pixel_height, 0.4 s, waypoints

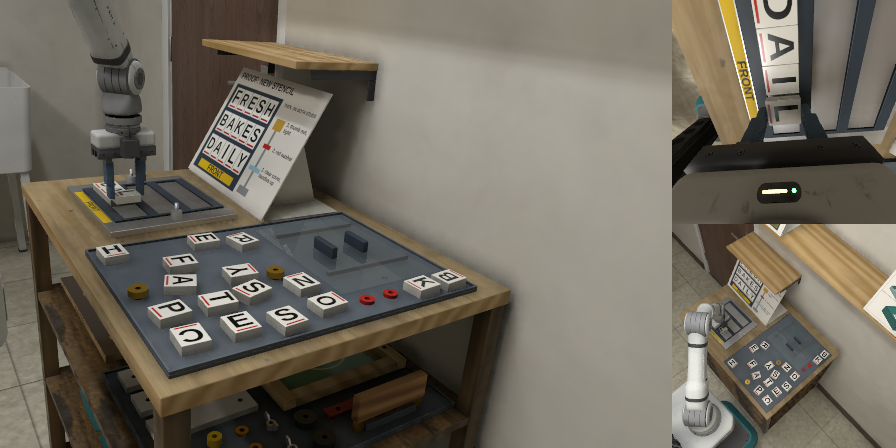R -388 380 1122, 0 100 0, 79 0 61, 47. Base. Camera 434, 3 35 94, 100 -9 0

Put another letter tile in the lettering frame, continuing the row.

R125196040500501500492 B500500500
